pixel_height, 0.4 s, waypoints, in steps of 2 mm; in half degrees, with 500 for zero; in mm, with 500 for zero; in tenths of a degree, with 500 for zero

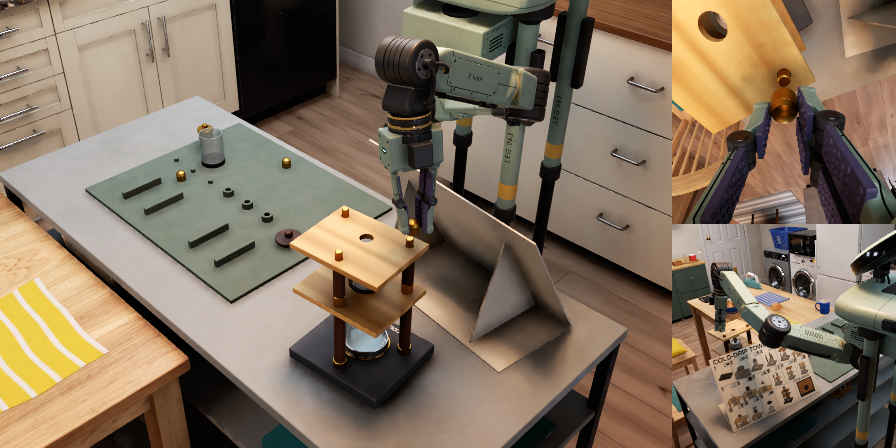R 113 711 999, 7 98 -20, 95 0 32, 21. Base. Camera 1828, -1 58 81, 100 1 0

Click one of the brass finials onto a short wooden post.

R411221555500500500490 B500500500
